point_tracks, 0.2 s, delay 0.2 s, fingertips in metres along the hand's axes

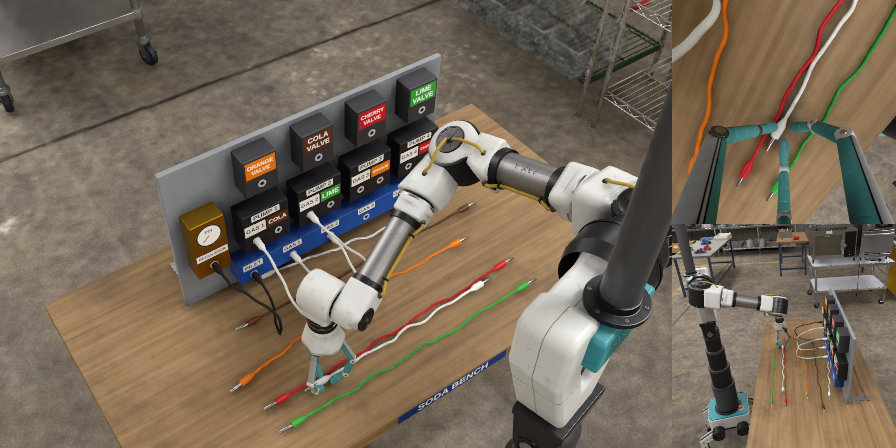R -23 329 1714, 1 69 73, 56 60 -57, 22, tips 0 -18 199, 15 8 199, -15 9 199. Base. Camera 1492, -1 -69 -73
0: (322.7, 346.5, 1.627)
1: (318.5, 372.4, 1.726)
2: (329.6, 386.4, 1.703)
3 thumb: (0.000, -0.018, 0.199)
4 index: (0.015, 0.008, 0.199)
5 middle: (-0.015, 0.009, 0.199)
base: (0.000, 0.000, 0.000)

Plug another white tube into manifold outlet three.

0: (325.0, 351.5, 1.627)
1: (320.3, 376.6, 1.727)
2: (332.0, 391.5, 1.702)
4 index: (0.016, 0.009, 0.199)
5 middle: (-0.016, 0.009, 0.199)
